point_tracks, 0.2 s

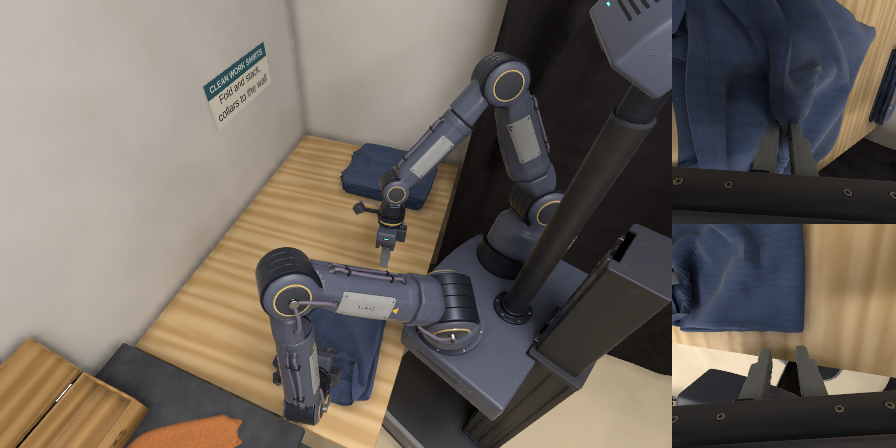R 136 98 991, -3 84 55, 29 -52 81, 24. L -16 348 946, 22 -9 97, 13 -98 -12, 10. Base. Camera 980, -5 -67 -74
0: (388.9, 221.9, 0.925)
1: (382.7, 263.2, 0.973)
2: (385.6, 253.6, 1.009)
10: (316.6, 377.9, 0.830)
11: (329.6, 349.4, 0.944)
12: (328.1, 360.3, 0.948)
base: (0.000, 0.000, 0.000)

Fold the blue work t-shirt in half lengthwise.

0: (388.9, 221.9, 0.925)
1: (382.7, 263.1, 0.973)
2: (385.6, 253.6, 1.009)
10: (316.4, 377.6, 0.830)
11: (329.3, 350.1, 0.945)
12: (328.0, 359.2, 0.948)
